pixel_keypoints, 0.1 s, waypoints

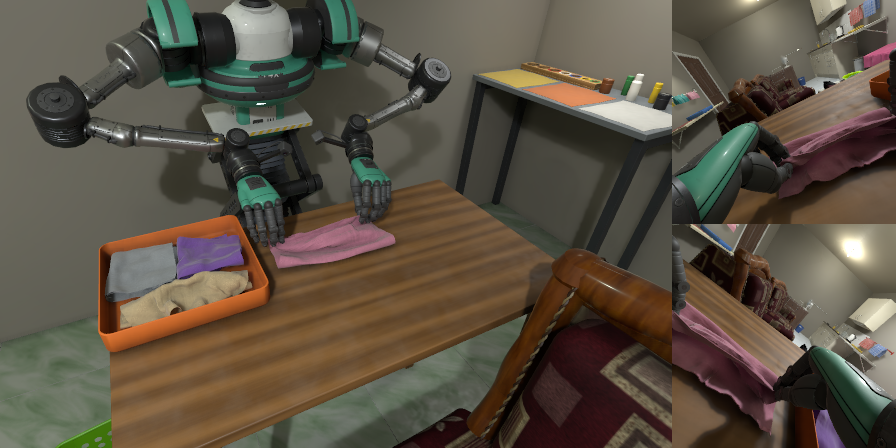R -122 29 842, 19 95 25, 42 15 -89, 0, tips 14 42 126, 22 49 125, 4 50 126, -13 47 122, -27 49 110. L 59 -16 917, -8 98 15, -42 -17 89, 0, tips 16 -44 122, 21 -57 125, 4 -57 125, -13 -53 122, -28 -55 109. Base. Camera 541, 1 -83 -56

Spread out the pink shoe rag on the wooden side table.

R427430518437512518440516512t503518494i498491497m500494497r500501500l500500500 L530409506522487505525489505t500495498i500506498m500501500r500500500l500500500 B500500500
